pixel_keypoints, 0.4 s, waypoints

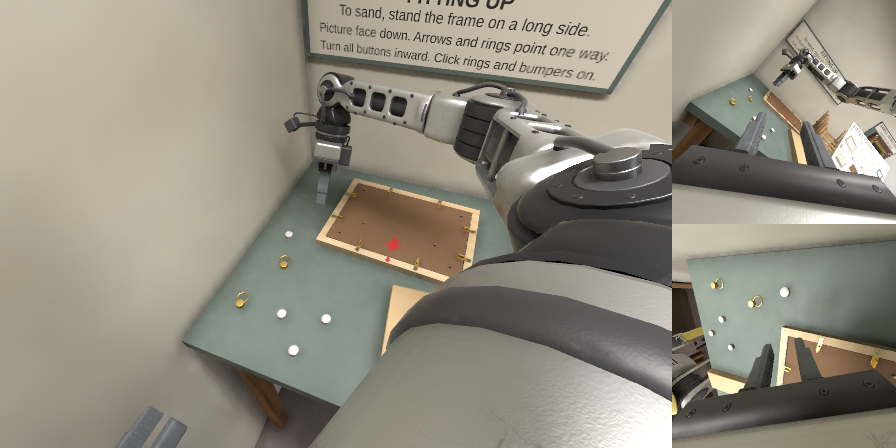R -30 -61 654, -17 89 42, 6 -42 91, 30. L -191 219 328, 37 -67 65, 78 -16 -61, 49. Base. Head -47 46. Camera 540, 0 -70 -72

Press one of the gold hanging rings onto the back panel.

R480377492464463507482457489 L216925500 B500500500
